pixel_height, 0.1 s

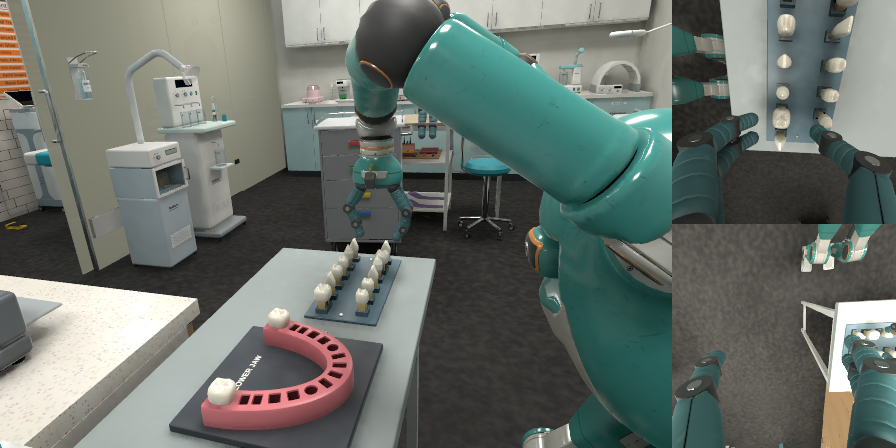R 210 139 1011, 0 100 0, -30 0 -95, 126, tips 0 -75 146, 12 74 147, -12 74 147. L 65 296 773, 0 100 -1, -96 0 29, 56, tips 0 37 145, 12 -36 146, -12 -36 146. Base. Camera 391, -2 34 94, 100 6 0

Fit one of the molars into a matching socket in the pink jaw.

Ri500500500m500500500 L378232091500500500499t500498500i500502500m500502500
